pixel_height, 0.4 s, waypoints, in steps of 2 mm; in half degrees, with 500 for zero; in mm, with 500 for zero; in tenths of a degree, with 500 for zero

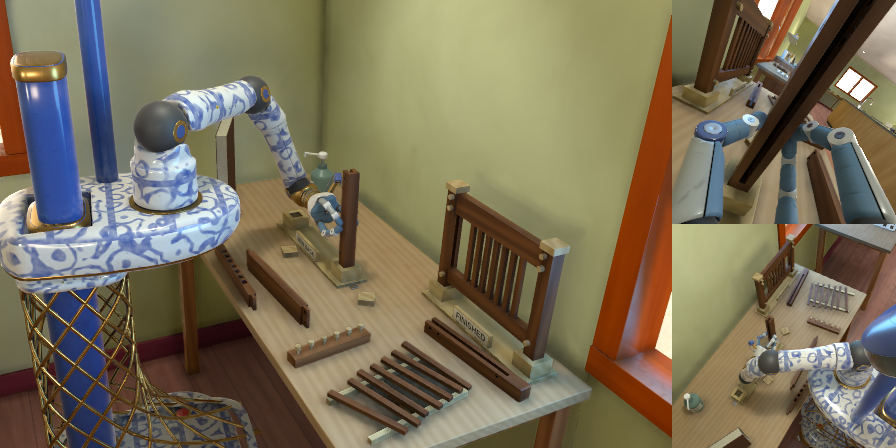R 50 781 1602, 50 1 -87, -87 -1 -50, 22, tips 0 -30 146, 7 11 141, -7 11 141. Base. Camera 1635, 2 44 90, 100 -4 0

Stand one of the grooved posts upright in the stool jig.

R343224427500500500504t500497500i502502500m498502500
